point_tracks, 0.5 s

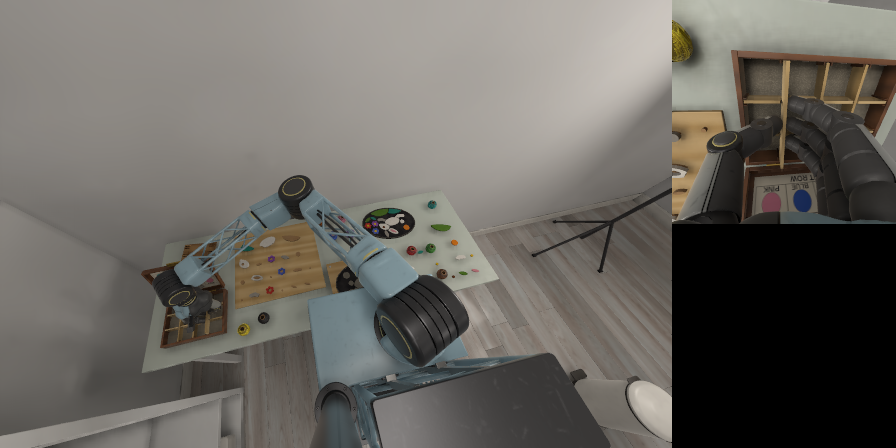R -513 346 887, -11 57 81, -97 13 -23, 2, tips 0 -14 175, 30 12 177, 0 12 178, -30 12 178. Base. Head -12 57. Camera 987, 0 -54 -84
0: (193.5, 301.8, 0.790)
1: (208.6, 309.9, 0.890)
2: (202.4, 311.1, 0.884)
3: (0.000, -0.014, 0.175)
4: (0.030, 0.012, 0.177)
5: (0.000, 0.012, 0.178)
6: (-0.030, 0.012, 0.178)
base: (0.000, 0.000, 0.000)
head: (-0.204, 0.998)

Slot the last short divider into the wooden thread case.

0: (193.5, 301.8, 0.790)
1: (209.9, 309.7, 0.891)
2: (201.1, 311.4, 0.884)
3: (0.000, -0.019, 0.176)
4: (0.030, 0.016, 0.177)
5: (0.000, 0.016, 0.178)
6: (-0.030, 0.017, 0.178)
